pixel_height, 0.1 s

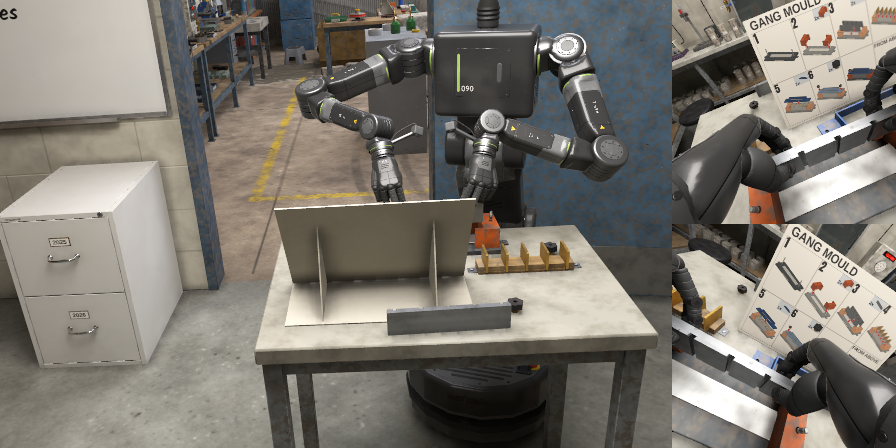R 121 637 1521, 17 99 -1, -3 0 -100, 9, tips 16 35 124, 24 58 126, 8 58 125, -10 43 55, -22 42 51. L 284 637 1516, -34 94 1, 3 0 100, 9, tips 15 -35 124, 24 -59 126, 7 -59 125, -10 -42 56, -22 -42 51. Base. Camera 765, -3 40 92, 100 7 0

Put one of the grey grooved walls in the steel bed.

R399209125501499499491t505534484i497482492m497484492r500500500l501499501 L463206124500500500491t504468484i496519492m498514492r500500500l501500500 B500500500
